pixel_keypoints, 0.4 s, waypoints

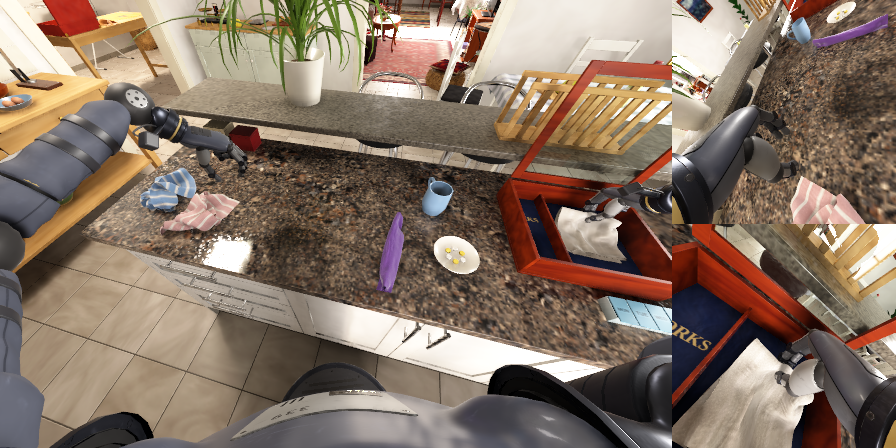R 740 -20 655, 0 61 79, 26 -76 59, 0, tips 16 40 123, 24 55 125, 6 55 124, -10 43 56, -22 42 51. L -286 -133 598, 2 61 79, -91 34 -24, 44, tips 15 -17 124, 23 -76 125, 6 -77 125, -10 -40 66, -22 -39 59. Base. Head -6 52. Camera 547, 0 -62 -78

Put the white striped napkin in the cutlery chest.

R793442501755500479746475522t500473501i500525500m501525501r500498507l501498506 L372362500379431499406418502t500501500i500500500m500501500l500500499 B500500500 E502500
